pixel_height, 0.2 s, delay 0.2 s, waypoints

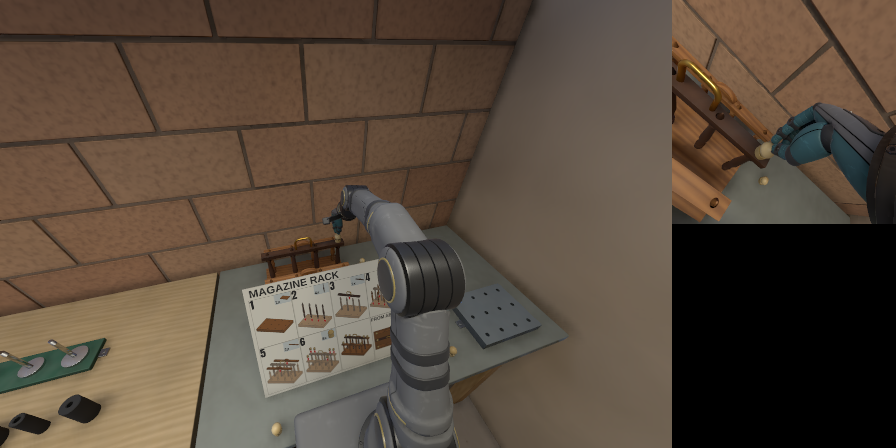R 7 481 585, 0 100 0, -29 0 96, 0, tips 13 35 103, 20 46 105, 5 45 104. Base. Camera 719, 0 61 79, 100 0 0

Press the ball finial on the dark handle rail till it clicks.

R337235216500499501501t500497500i500500500m500502501 B501500500
